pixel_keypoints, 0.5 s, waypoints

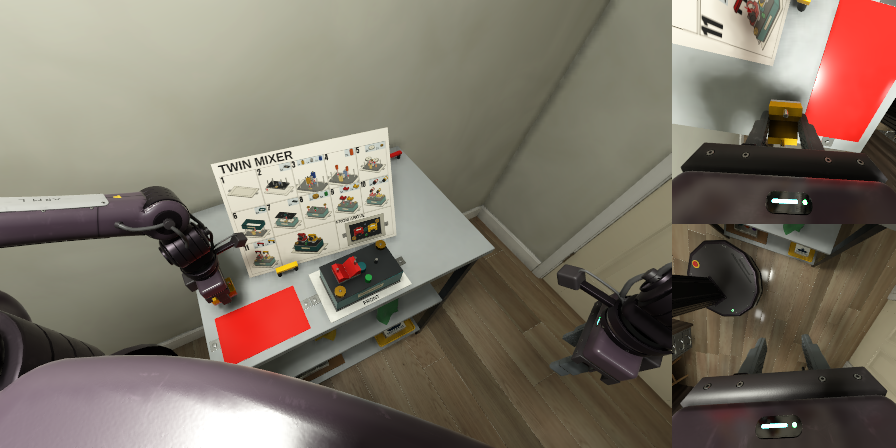R 374 209 467, 0 60 80, 69 -58 43, 50. L -270 160 687, 0 59 81, 53 68 -51, 39. Base. Head 17 53. Camera 691, 0 -60 -80

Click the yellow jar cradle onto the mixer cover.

R789658499722717499737667499 L450506412462567426452541423 B500500500
